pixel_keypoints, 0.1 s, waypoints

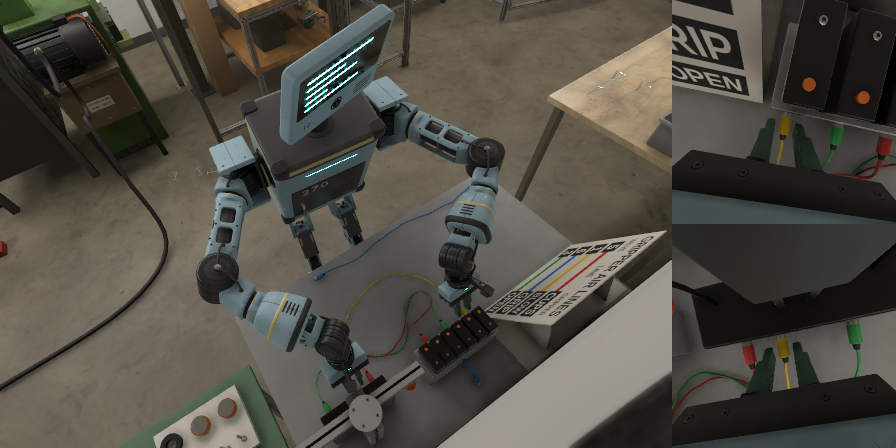R 48 427 999, 27 76 59, -84 49 -25, 26. L 367 245 1087, 28 76 59, -84 49 -23, 26. Base. Camera 1119, -10 -58 -81

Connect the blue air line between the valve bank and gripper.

R502689486522720486507735486 L622570487 B500500500
